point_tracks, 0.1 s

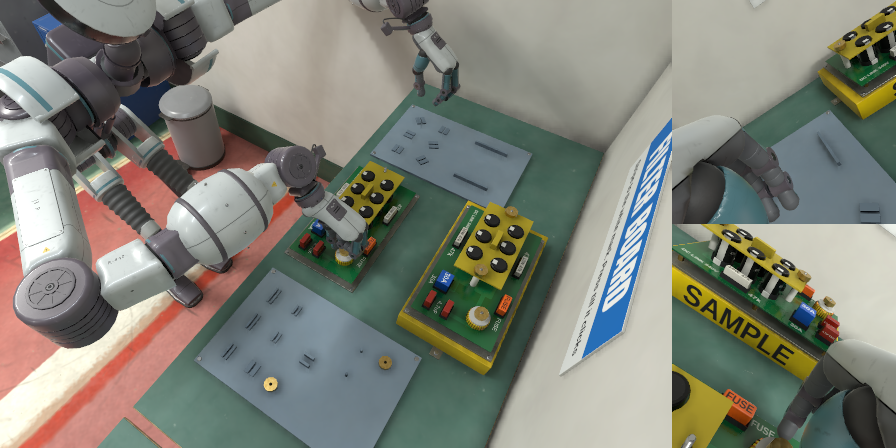R 21 56 1008, 2 60 80, 84 43 -34, 15, tips 21 34 153, 24 81 155, 9 56 87. L 256 -352 1178, -1 59 80, -84 -44 32, 29, tips 22 -33 153, 34 -82 155, 9 -83 154. Base. Camera 1721, 2 -58 -81
0: (344.2, 215.1, 0.912)
1: (337.9, 243.6, 1.014)
2: (350.5, 250.3, 1.002)
3: (0.021, 0.034, 0.153)
4: (0.024, 0.081, 0.155)
5: (0.009, 0.056, 0.087)
10: (438.4, 52.4, 1.081)
11: (421.4, 89.6, 1.186)
12: (437.8, 95.9, 1.170)
13: (0.022, -0.033, 0.153)
14: (0.034, -0.082, 0.155)
15: (0.009, -0.083, 0.154)
base: (0.000, 0.000, 0.000)

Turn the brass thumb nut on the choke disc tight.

0: (344.3, 215.2, 0.913)
1: (338.2, 243.8, 1.014)
2: (350.2, 250.2, 1.003)
3: (0.009, 0.036, 0.153)
4: (0.035, 0.079, 0.155)
10: (438.5, 52.5, 1.081)
11: (421.3, 89.7, 1.186)
12: (437.9, 96.0, 1.170)
15: (0.009, -0.082, 0.154)
